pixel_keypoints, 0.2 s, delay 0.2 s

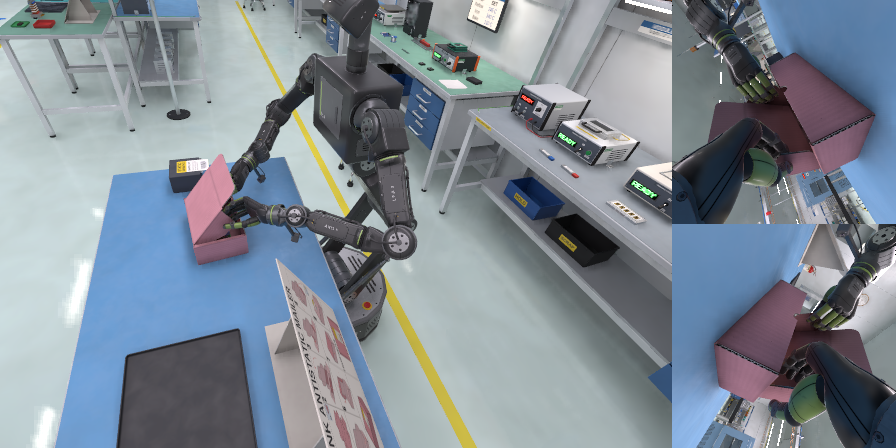R -417 -115 1196, -91 37 -19, 39 63 -68, 40, tips 15 19 124, 21 74 125, 4 74 125, -12 75 121, -28 77 109. L -324 2 1043, -89 41 -20, 44 64 -63, 0, tips 14 -42 124, 20 -54 125, 3 -53 125, -13 -56 120, -27 -52 109. Base. Camera 855, 8 -73 -67

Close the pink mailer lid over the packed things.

R422420500387430503391447497t500500500i500500500m500500500r500500501l500500500 L428475502392502502390496502t504474487i500516492m501507497r500500500l502502499 B500500500
